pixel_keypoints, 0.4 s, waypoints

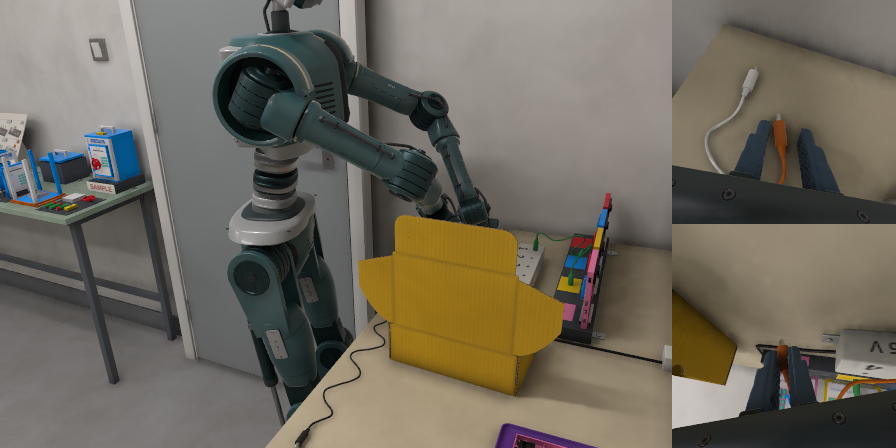R 335 126 1272, 52 82 -26, 48 -2 88, 10. L 407 45 1563, 32 35 88, 92 11 -38, 30. Base. Camera 676, -6 -92 -38

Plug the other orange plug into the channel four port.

R615516500644582504645579496 L637504497651525499633521498 B500500500
